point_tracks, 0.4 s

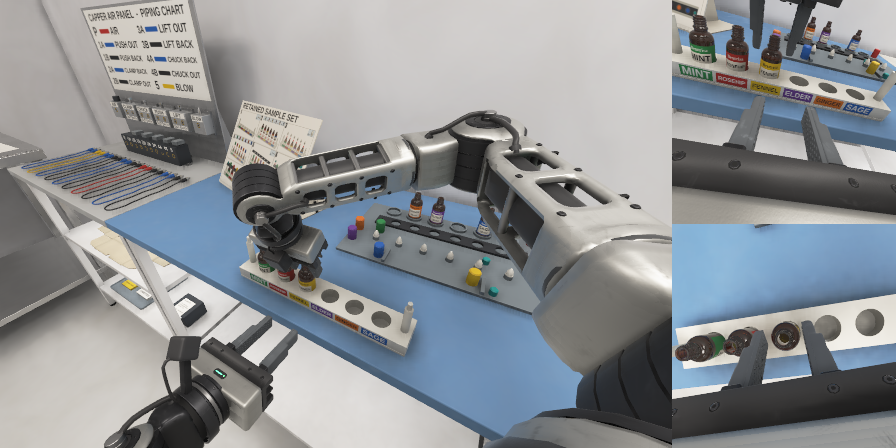R -57 79 506, 19 55 81, 89 25 -38, 38. L -92 171 428, 49 -32 81, 87 27 -41, 41. Base. Camera 422, 0 -84 -55
0: (282.5, 231.6, 0.409)
1: (291.8, 260.7, 0.517)
2: (318.1, 270.2, 0.495)
10: (211.7, 394.6, 0.330)
11: (292.1, 339.5, 0.415)
12: (262.0, 322.7, 0.440)
base: (0.000, 0.000, 0.000)

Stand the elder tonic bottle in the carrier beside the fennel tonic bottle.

0: (305.2, 197.6, 0.407)
1: (310.0, 234.0, 0.515)
2: (337.2, 242.4, 0.493)
